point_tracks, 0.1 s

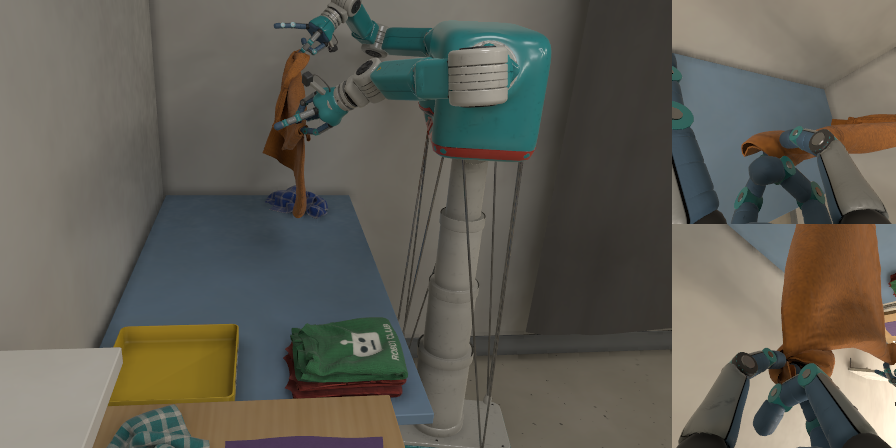R -102 -478 1678, -62 77 -16, 28 2 -96, 4, tips 0 -7 122, -17 0 79, 0 10 123, -98 0 106. L -80 -227 1335, -74 30 60, -40 -92 -4, 0, tips 0 4 121, 99 0 106, 0 -9 123, 17 0 79. Base. Camera 786, 4 -92 -38
0: (325.3, 23.2, 1.698)
1: (297.8, 54.5, 1.690)
2: (299.6, 52.4, 1.667)
3: (0.000, -0.007, 0.122)
4: (-0.017, 0.000, 0.079)
5: (0.000, 0.010, 0.123)
6: (-0.098, 0.000, 0.106)
10: (339.2, 99.3, 1.263)
11: (297.4, 117.7, 1.335)
12: (301.0, 125.9, 1.336)
13: (0.000, 0.004, 0.121)
14: (0.099, 0.000, 0.106)
15: (0.000, -0.009, 0.123)
16: (0.017, 0.000, 0.079)
base: (0.000, 0.000, 0.000)

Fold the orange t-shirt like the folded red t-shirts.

0: (327.0, 25.9, 1.708)
1: (300.2, 56.8, 1.696)
2: (301.8, 54.9, 1.677)
3: (0.000, 0.000, 0.118)
4: (-0.017, 0.000, 0.080)
5: (0.000, 0.001, 0.119)
10: (343.1, 86.9, 1.249)
11: (301.7, 108.4, 1.322)
12: (305.0, 116.6, 1.320)
13: (0.000, 0.000, 0.118)
14: (0.098, 0.000, 0.106)
15: (0.000, -0.001, 0.119)
16: (0.017, 0.000, 0.080)
